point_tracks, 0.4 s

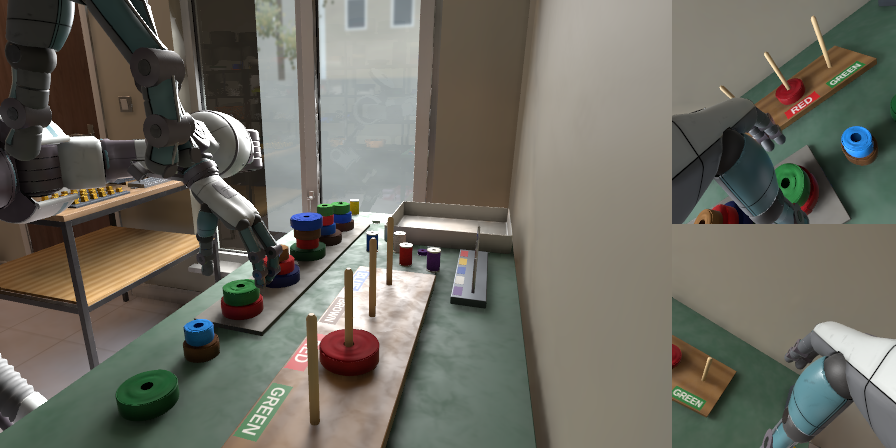R -174 -60 312, 1 96 29, 94 9 -32, 119, tips 21 -14 152, 30 130 154, 6 130 155. L -179 84 771, 1 96 28, -92 -10 39, 98, tips 21 2 153, 30 -116 155, 6 -116 155. Base. Camera 1246, -1 -96 -29
0: (59.3, -51.0, 0.277)
1: (23.5, 137.5, 0.335)
2: (171.9, 142.2, 0.290)
3: (0.021, -0.014, 0.152)
4: (0.030, 0.130, 0.154)
5: (0.006, 0.130, 0.155)
10: (228.1, 204.4, 0.737)
11: (207.0, 265.6, 0.794)
12: (262.1, 275.1, 0.749)
13: (0.021, 0.002, 0.153)
14: (0.030, -0.116, 0.155)
15: (0.006, -0.116, 0.155)
base: (0.000, 0.000, 0.000)

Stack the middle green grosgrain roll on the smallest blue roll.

0: (58.7, -50.9, 0.276)
1: (22.8, 138.0, 0.334)
2: (171.5, 142.9, 0.289)
10: (233.4, 202.2, 0.751)
11: (211.9, 262.1, 0.808)
12: (266.4, 271.5, 0.764)
13: (0.021, 0.001, 0.153)
14: (0.030, -0.117, 0.155)
15: (0.006, -0.117, 0.155)
